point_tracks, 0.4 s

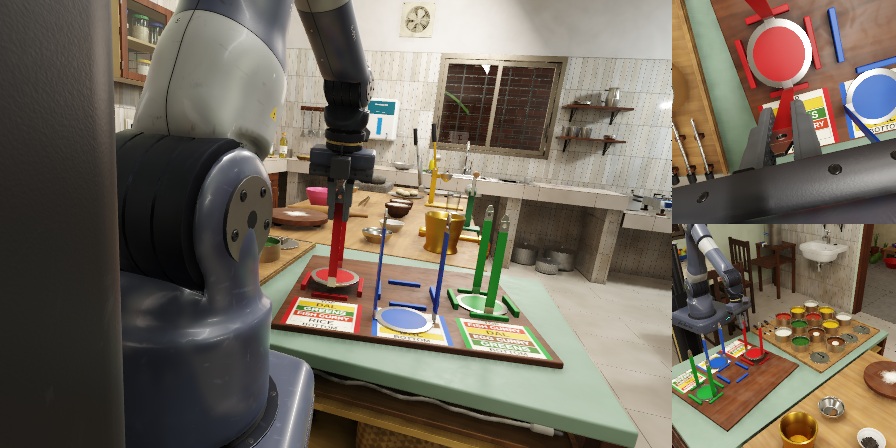R 5 -20 729, -7 92 38, 99 12 -9, 16. Base. Camera 316, 9 -97 -22
0: (342.9, 147.9, 0.684)
1: (328.1, 211.1, 0.731)
2: (347.1, 213.4, 0.727)
base: (0.000, 0.000, 0.000)

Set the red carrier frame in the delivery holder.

0: (340.5, 158.2, 0.689)
1: (328.5, 220.6, 0.736)
2: (342.6, 222.3, 0.733)
